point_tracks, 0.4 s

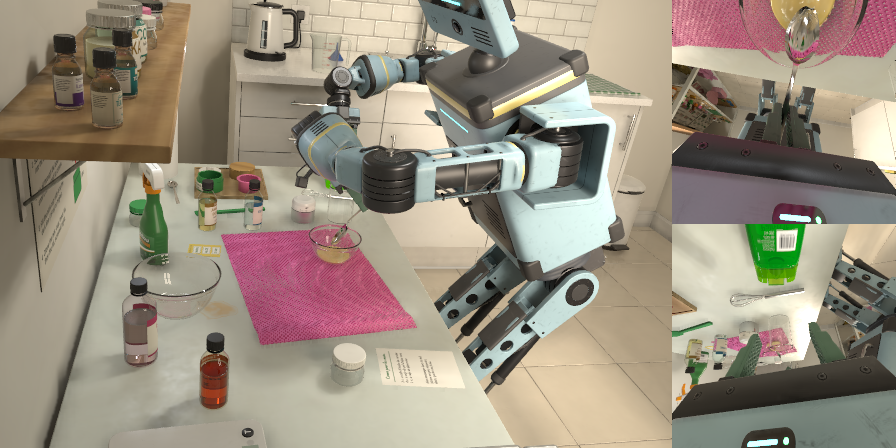R 14 -214 1812, 4 97 -23, 96 3 29, 66. L 62 -45 1449, 54 73 41, -9 -44 89, 9. Base. Camera 714, 10 -90 -43
0: (338.1, 108.9, 1.839)
1: (325.2, 147.2, 1.800)
2: (354.1, 149.1, 1.824)
10: (333.7, 162.6, 1.400)
11: (361.4, 200.6, 1.462)
12: (363.1, 205.7, 1.436)
base: (0.000, 0.000, 0.000)

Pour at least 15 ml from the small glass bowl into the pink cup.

0: (333.9, 116.8, 1.741)
1: (330.0, 158.2, 1.699)
2: (352.0, 158.8, 1.740)
10: (336.8, 145.6, 1.373)
11: (365.3, 185.8, 1.431)
12: (366.6, 189.3, 1.413)
